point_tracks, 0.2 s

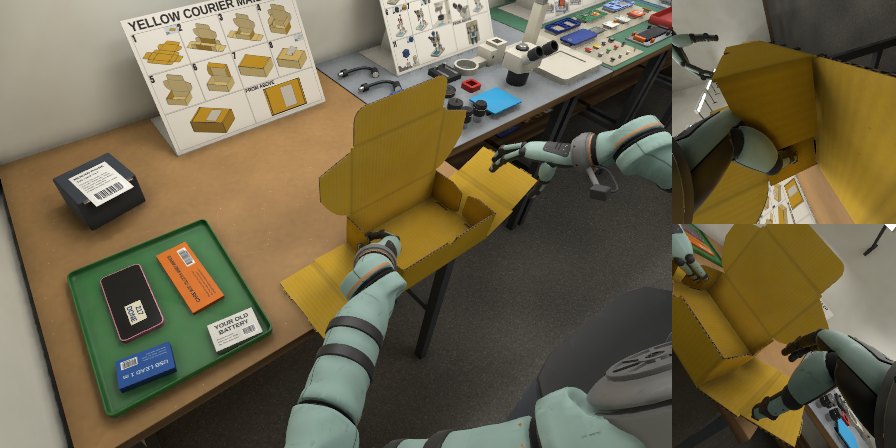R 328 -81 821, -27 51 82, -77 -63 14, 72, tips 13 -3 105, 18 82 106, 3 82 105. L 53 39 809, -47 -11 88, -82 41 -39, 0, tips 12 -33 103, 18 -42 105, 2 -42 104. Base. Camera 647, 0 -69 -72
0: (557.1, 135.3, 0.723)
1: (533.8, 194.6, 0.814)
2: (492.7, 164.0, 0.827)
3: (0.013, -0.003, 0.105)
4: (0.018, 0.082, 0.106)
5: (0.003, 0.082, 0.105)
10: (403.9, 256.0, 0.703)
11: (359.6, 246.9, 0.805)
12: (368.4, 242.1, 0.812)
13: (0.012, -0.033, 0.103)
14: (0.018, -0.042, 0.105)
15: (0.002, -0.042, 0.104)
base: (0.000, 0.000, 0.000)

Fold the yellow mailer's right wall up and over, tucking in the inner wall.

0: (577.9, 150.3, 0.744)
1: (539.4, 195.7, 0.850)
2: (509.2, 161.6, 0.848)
3: (0.013, 0.005, 0.105)
4: (0.018, 0.078, 0.106)
5: (0.003, 0.079, 0.105)
10: (403.4, 259.5, 0.708)
11: (358.7, 249.2, 0.809)
12: (367.4, 244.4, 0.817)
13: (0.018, -0.068, 0.081)
14: (0.014, -0.015, 0.088)
15: (0.005, -0.030, 0.097)
